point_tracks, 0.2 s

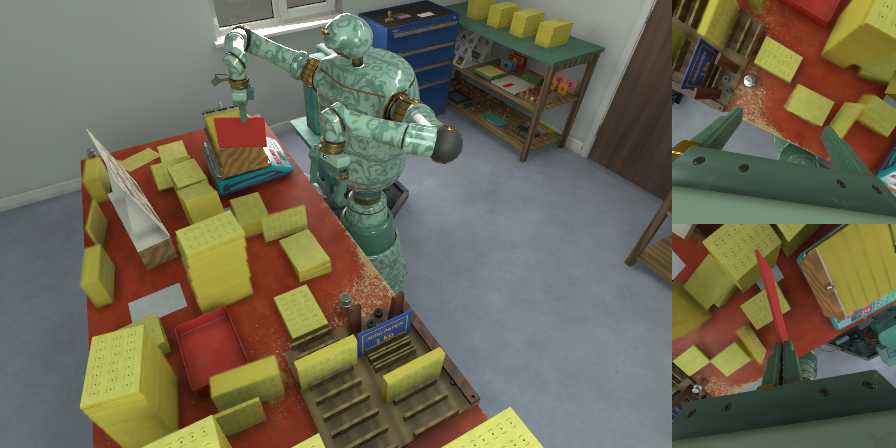R -338 -387 1501, -3 74 67, -9 -67 73, 2. L -29 -106 1208, -14 83 55, -66 -49 57, 110. Base. Camera 1156, -4 -73 -68
0: (238.7, 85.7, 1.420)
1: (242.6, 118.7, 1.493)
2: (243.1, 115.9, 1.509)
10: (330.8, 149.6, 1.142)
11: (311.4, 177.7, 1.245)
12: (340.1, 197.1, 1.171)
base: (0.000, 0.000, 0.000)

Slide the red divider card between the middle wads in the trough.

0: (239.0, 85.7, 1.419)
1: (242.9, 118.6, 1.493)
2: (243.3, 116.0, 1.507)
10: (331.4, 149.9, 1.142)
11: (311.8, 178.0, 1.244)
12: (340.6, 197.5, 1.171)
base: (-0.005, -0.024, -0.045)
